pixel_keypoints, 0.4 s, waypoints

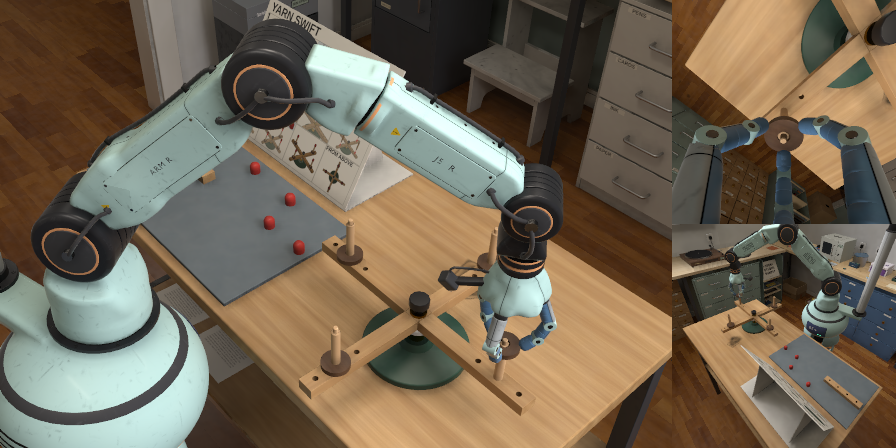R 239 165 1140, 0 76 65, 55 -54 63, 40, tips 0 -28 146, 24 14 145, -25 14 146. Base. Camera 1039, -1 -76 -65

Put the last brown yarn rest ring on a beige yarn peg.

R677590506658695510672664502t500504499i495498498m506497498 B500500500
